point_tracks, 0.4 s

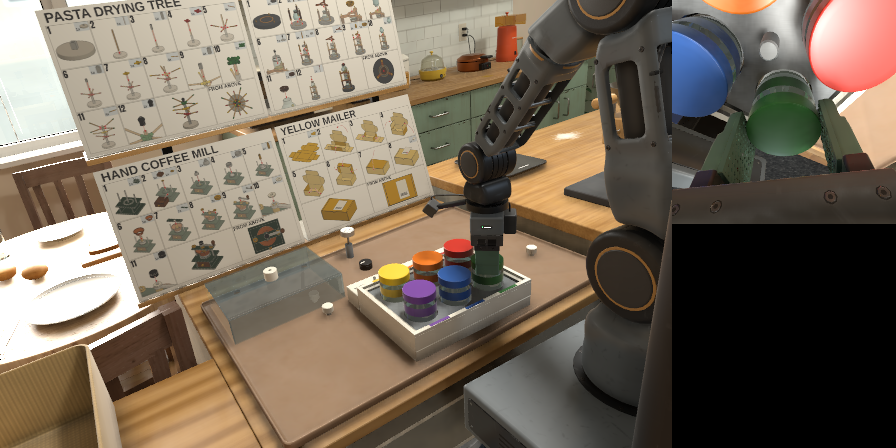R 276 63 873, 14 90 41, 29 -43 85, 56. Base. Camera 552, -13 -90 -41
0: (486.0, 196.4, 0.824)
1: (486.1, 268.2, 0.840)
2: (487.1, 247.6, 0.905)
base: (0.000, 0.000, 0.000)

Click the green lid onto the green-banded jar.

0: (485.9, 197.6, 0.825)
1: (486.0, 271.5, 0.835)
2: (487.2, 246.8, 0.913)
